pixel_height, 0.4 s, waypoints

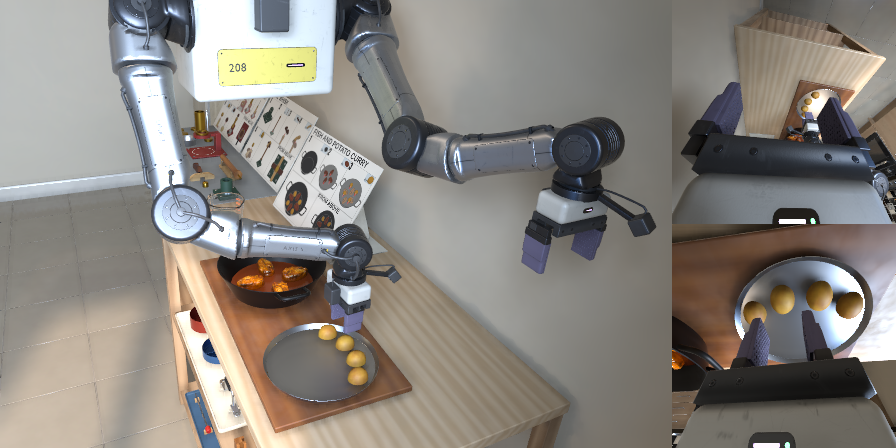R 54 693 938, 0 100 0, 49 0 -87, 42. L 361 399 724, 1 100 0, -90 1 -44, 94. Base. Camera 786, 2 45 89, 100 -5 0

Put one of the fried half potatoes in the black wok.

R349329060500504500500 L558253387 B500500500
